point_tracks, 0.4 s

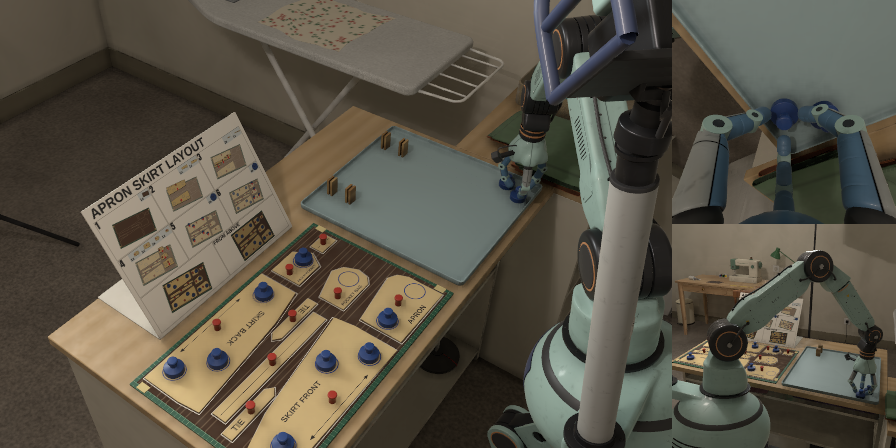R 449 -91 1725, 0 75 66, 12 -66 75, 37, tips 0 -25 147, 23 13 146, -23 13 147. Base. Camera 1126, 0 -74 -67
0: (528.5, 145.3, 1.645)
1: (520.5, 193.1, 1.704)
2: (518.7, 178.7, 1.746)
3: (0.000, -0.025, 0.147)
4: (0.023, 0.013, 0.146)
5: (-0.023, 0.013, 0.147)
base: (0.000, 0.000, 0.000)

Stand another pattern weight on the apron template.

0: (527.9, 147.7, 1.650)
1: (519.7, 193.5, 1.714)
2: (518.3, 182.5, 1.746)
3: (0.000, -0.018, 0.147)
4: (0.017, 0.010, 0.146)
5: (-0.017, 0.010, 0.147)
